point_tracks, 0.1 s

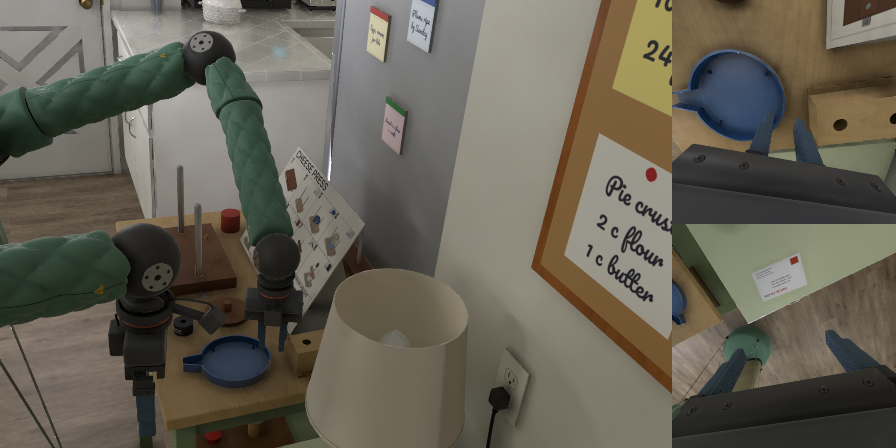R -246 224 929, -9 87 48, 17 49 -85, 110. L -130 242 1421, -9 87 48, 100 7 6, 28. Base. Camera 968, 9 -87 -48
0: (145.5, 319.5, 0.871)
1: (151.9, 360.0, 0.985)
2: (146.0, 428.9, 0.874)
10: (273.7, 293.9, 1.363)
11: (282.6, 343.4, 1.423)
12: (259.0, 342.0, 1.420)
base: (0.000, 0.000, 0.000)

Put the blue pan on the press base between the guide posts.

0: (145.6, 319.4, 0.871)
1: (152.0, 359.9, 0.985)
2: (146.1, 428.8, 0.874)
10: (273.3, 298.6, 1.369)
11: (282.2, 347.7, 1.428)
12: (258.7, 346.3, 1.425)
